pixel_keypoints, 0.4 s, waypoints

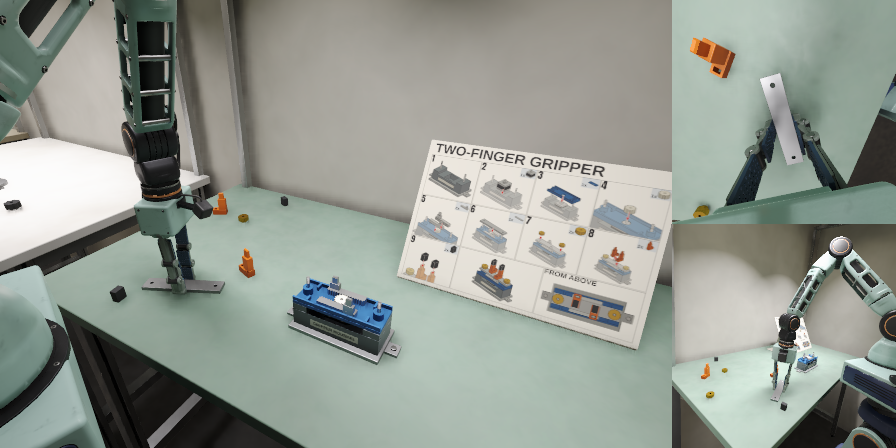R -308 108 716, -1 88 47, -6 47 -88, 31. Base. Camera 460, 1 -88 -47

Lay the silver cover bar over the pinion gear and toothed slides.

R339474474355549470345565483
